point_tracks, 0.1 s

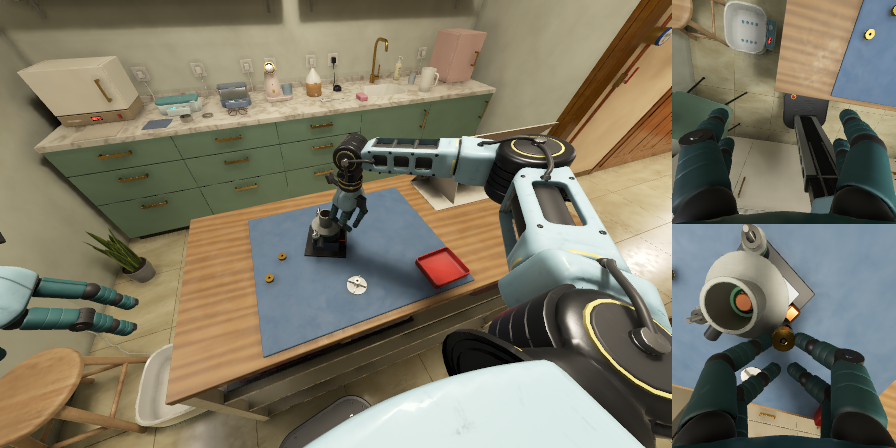R 35 -3 650, 0 68 73, 76 -48 44, 18, tips 18 -17 131, 19 17 131, -19 11 129, -19 -11 129. L -330 139 266, 0 69 73, 88 -34 33, 112, tips 19 66 131, 19 -66 131, -19 -66 131, -19 66 131. Base. Head -28 47. Camera 585, 0 -69 -73
0: (348.7, 189.0, 0.563)
1: (342.1, 225.0, 0.642)
2: (351.8, 218.7, 0.659)
3: (0.018, -0.017, 0.131)
4: (0.019, 0.017, 0.131)
5: (-0.019, 0.011, 0.129)
6: (-0.019, -0.011, 0.129)
10: (-76.8, 293.4, 0.179)
11: (123.7, 313.4, 0.288)
12: (-19.4, 370.8, 0.245)
13: (0.019, 0.066, 0.131)
14: (0.019, -0.066, 0.131)
15: (-0.019, -0.066, 0.131)
16: (-0.019, 0.066, 0.131)
base: (0.000, 0.000, 0.000)
head: (-0.494, 0.812)

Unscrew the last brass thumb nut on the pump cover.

0: (350.7, 187.0, 0.568)
1: (347.4, 222.5, 0.648)
2: (349.8, 217.3, 0.662)
3: (0.018, 0.000, 0.124)
4: (0.019, -0.006, 0.120)
5: (-0.019, -0.006, 0.120)
6: (-0.019, 0.005, 0.120)
10: (-76.4, 293.2, 0.179)
11: (123.9, 313.3, 0.288)
12: (-19.2, 370.7, 0.245)
head: (-0.491, 0.812)
